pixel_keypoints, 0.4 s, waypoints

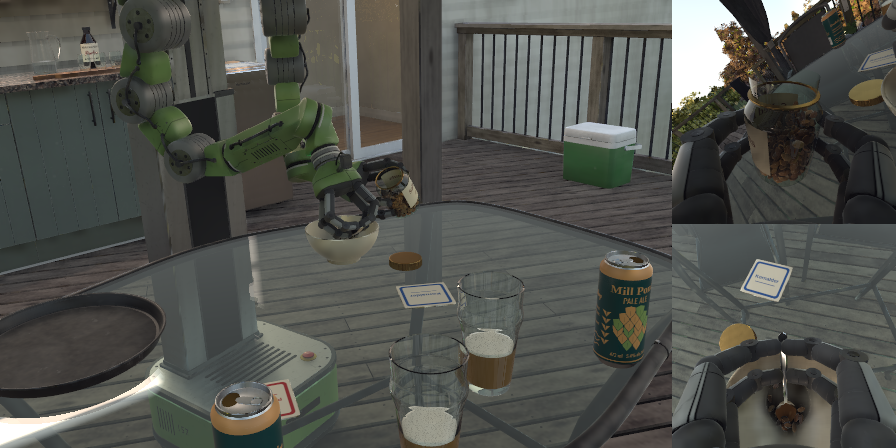R 40 19 1285, 36 91 -22, -88 25 -40, 0, tips 18 -9 130, 18 5 128, -18 9 131, -18 -9 131. L 132 -69 1450, 84 27 -48, -48 79 -39, 66, tips 19 41 146, 18 -41 146, -18 -42 146, -18 40 146. Camera 518, -5 -94 -33

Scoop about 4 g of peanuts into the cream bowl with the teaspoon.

R499431494524514509513520507t500501499i500500500m500495497r500505498 L513431500551470502566432498t500461488i500551481m500552481r500450482
